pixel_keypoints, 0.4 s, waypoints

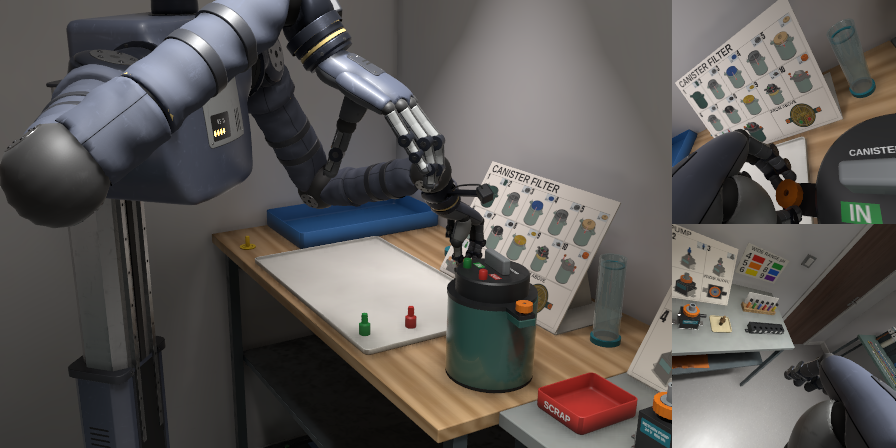R 51 -59 889, 1 95 31, 95 8 -29, 96, tips 15 -12 123, 21 106 124, 4 106 125, -13 107 122, -28 104 102. L 251 71 1541, 1 95 31, -66 24 -71, 21, tips 14 -28 124, 24 -64 126, 6 -64 125, -10 -40 64, -21 -40 57. Base. Camera 1578, -1 -95 -31

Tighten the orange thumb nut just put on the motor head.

L631465500623555506634551494t503485497i499507498m500506498r500500495l500500497 B500500500
